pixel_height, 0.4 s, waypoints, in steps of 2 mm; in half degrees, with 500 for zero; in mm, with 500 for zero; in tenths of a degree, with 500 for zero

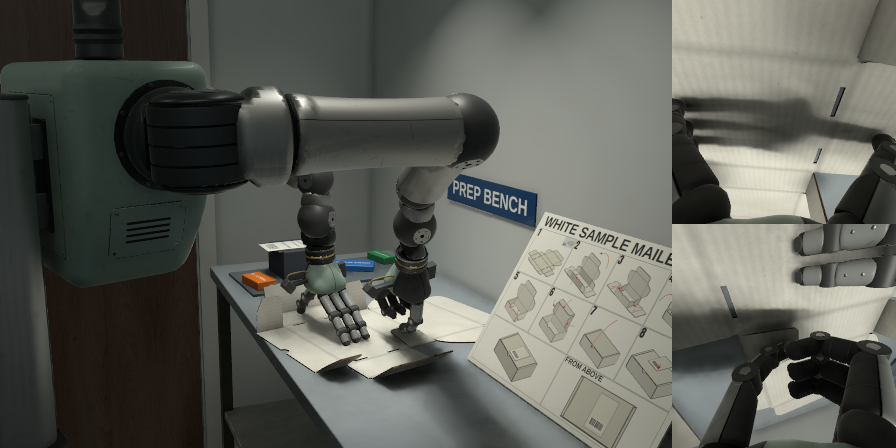R 134 482 1308, -2 93 36, -52 -32 79, 0, tips 0 2 144, 23 11 108, 0 12 109, -23 11 108. L -17 513 1369, 9 100 3, -55 2 83, 126, tips 0 103 124, 23 -102 129, 0 -102 129, -23 -103 129. Base. Camera 1391, 0 21 98, 100 0 0

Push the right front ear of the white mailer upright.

R418305484499500501501t500499501i500500500m500500500r500500500 L325335431504500502500t500486511i500520512m500501500r500500500 B500500500
